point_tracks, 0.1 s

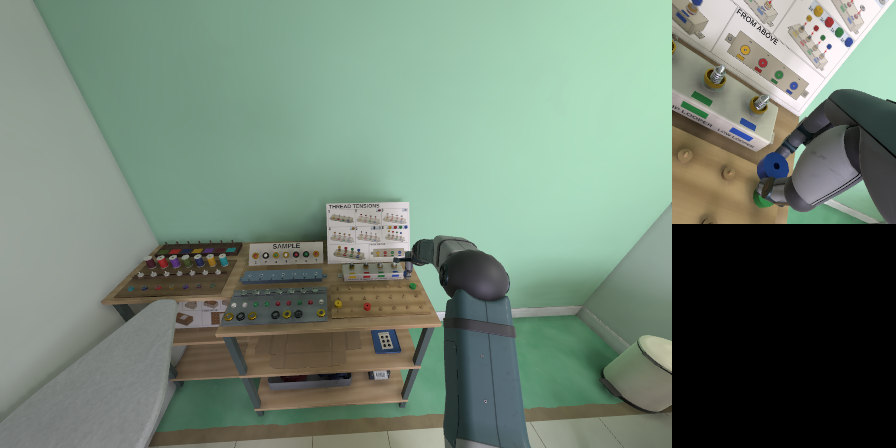R 299 205 940, 0 86 52, 19 -51 84, 13, tips 15 26 124, 15 63 125, 7 44 66. Camera 764, 0 -85 -52
0: (411.3, 249.0, 0.878)
1: (406.5, 274.5, 0.926)
2: (405.9, 269.2, 0.954)
3: (0.015, 0.026, 0.124)
4: (0.015, 0.063, 0.125)
5: (0.007, 0.044, 0.066)

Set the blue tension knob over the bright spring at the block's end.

0: (404.4, 240.8, 0.917)
1: (400.1, 264.5, 0.971)
2: (399.7, 261.5, 0.988)
3: (0.016, 0.037, 0.121)
4: (0.017, 0.053, 0.122)
5: (0.007, 0.044, 0.063)
